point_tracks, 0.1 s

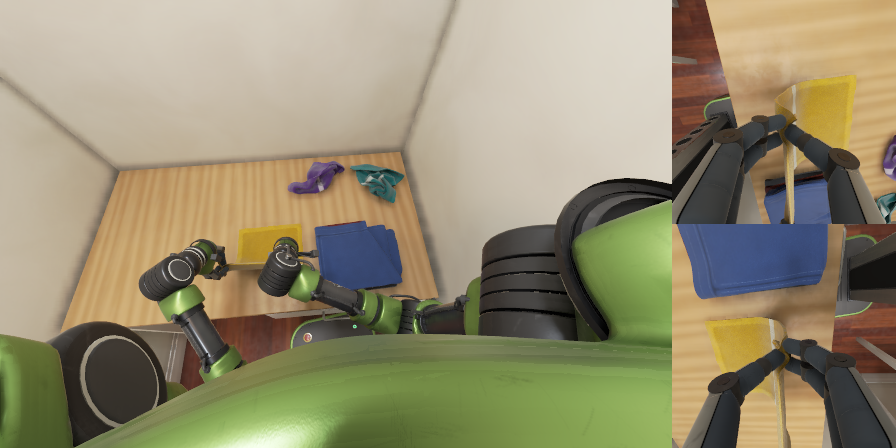R -132 124 757, -1 37 93, 12 92 -37, 0, tips 0 -7 144, 12 7 146, -12 6 146. L -346 127 741, -1 36 93, 9 -93 36, 0, tips 0 9 145, 12 -6 146, -12 -7 147. Base. Head -12 64. Camera 1742, 0 -44 -90
0: (285.7, 252.9, 0.646)
1: (292.4, 259.8, 0.761)
2: (292.8, 266.2, 0.753)
3: (0.000, -0.007, 0.144)
4: (0.012, 0.007, 0.146)
5: (-0.012, 0.006, 0.146)
10: (201.4, 255.6, 0.629)
11: (221.9, 261.5, 0.744)
12: (220.2, 268.1, 0.737)
13: (0.000, 0.009, 0.145)
14: (0.012, -0.006, 0.146)
15: (-0.012, -0.007, 0.147)
base: (0.000, 0.000, 0.000)
head: (-0.211, 1.116)

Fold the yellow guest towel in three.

0: (285.9, 252.0, 0.648)
1: (292.6, 259.1, 0.762)
2: (293.0, 265.4, 0.755)
3: (0.000, 0.020, 0.127)
4: (0.012, -0.015, 0.135)
5: (-0.012, -0.015, 0.135)
10: (201.7, 254.6, 0.630)
11: (222.1, 260.8, 0.746)
12: (220.4, 267.3, 0.739)
13: (0.000, -0.021, 0.126)
14: (0.012, 0.017, 0.134)
15: (-0.012, 0.017, 0.133)
base: (-0.020, 0.003, 0.000)
